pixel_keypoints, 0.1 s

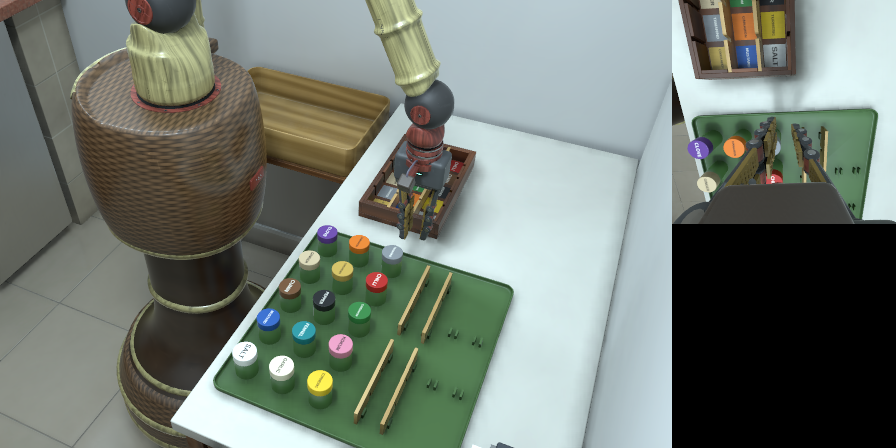R 154 6 1295, 0 74 67, 91 28 -31, 24. Camera 1702, 0 -75 -66

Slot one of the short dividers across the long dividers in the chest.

R584460466567529468590538467
